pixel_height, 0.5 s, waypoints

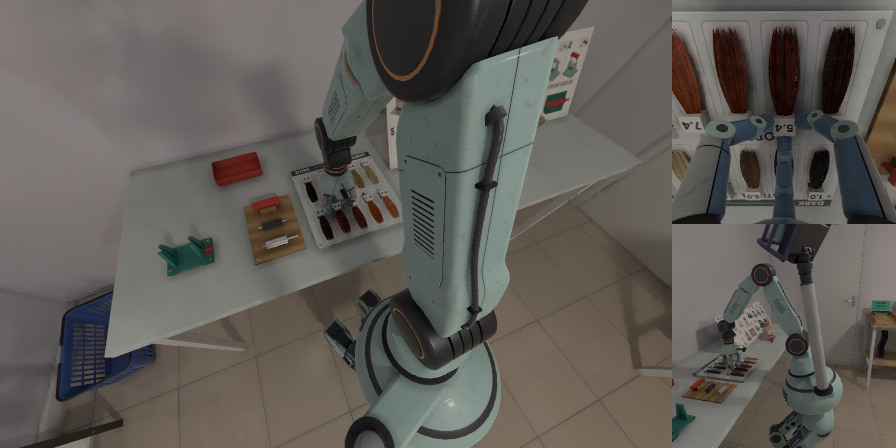R 2 560 408, 1 100 -3, -99 2 17, 21, tips 0 -20 145, 18 11 145, -12 7 144. Base. Camera 598, 0 86 52, 100 0 0

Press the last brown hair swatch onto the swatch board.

R335207021500500500484t500516492i479487487m515491490 B500500500
